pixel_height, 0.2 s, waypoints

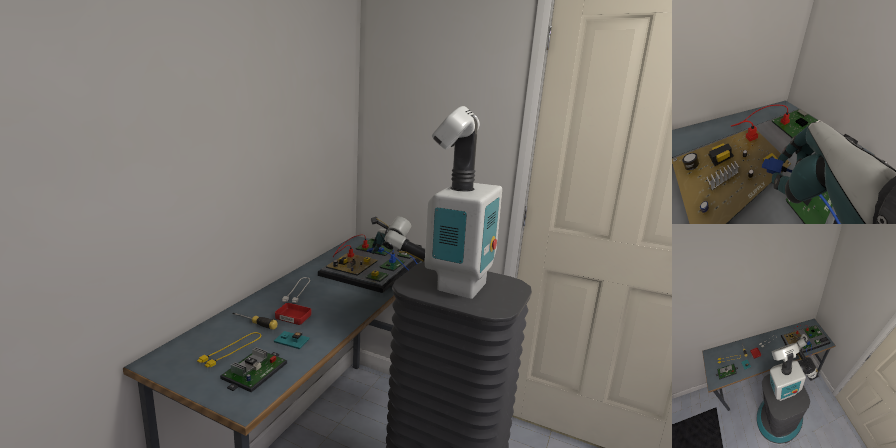R 172 766 1990, -42 89 20, 7 -19 98, 7, tips 15 32 124, 17 61 125, 7 45 63, -10 42 56, -22 42 51. Base. Camera 888, 0 31 95, 100 -1 0

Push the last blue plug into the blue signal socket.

R373244141499484489493t502516495i501486495m500500500r500500501l501499501 B500500500
